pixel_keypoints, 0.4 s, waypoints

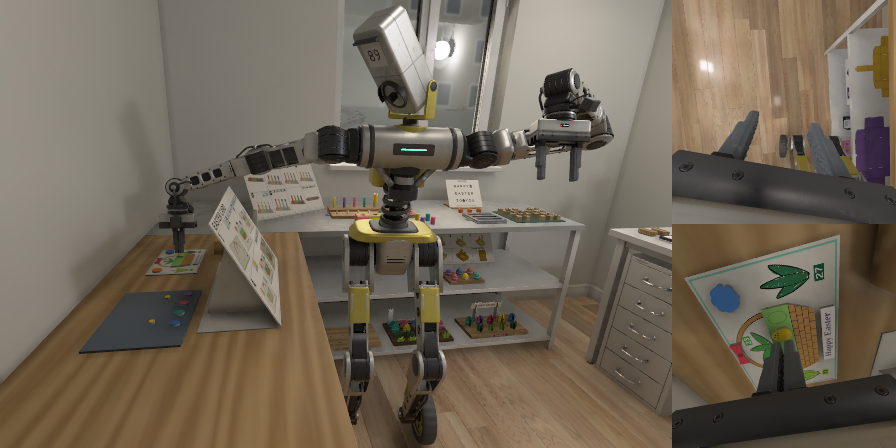R -531 86 1225, 0 100 8, 98 -1 19, 3. L 501 -111 818, -7 100 -6, -99 -7 9, 60. Base. Camera 495, 4 -96 -29

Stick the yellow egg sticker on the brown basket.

R342489503339542503349542504 L721348500 B500500500
